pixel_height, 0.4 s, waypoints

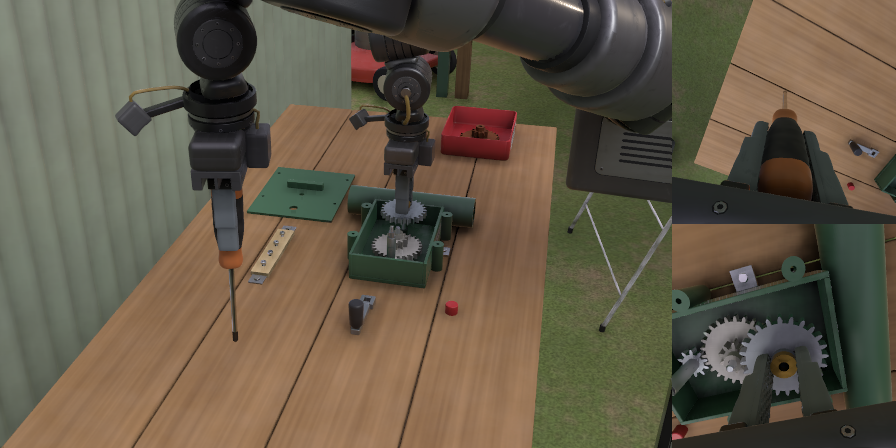R 106 647 1217, 0 100 0, 28 0 96, 21. L -114 428 749, 0 100 0, 3 0 100, 29. Base. Camera 721, -1 49 87, 100 1 0

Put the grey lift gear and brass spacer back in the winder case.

R403209059500500500479 L230228293500500500472 B500500500
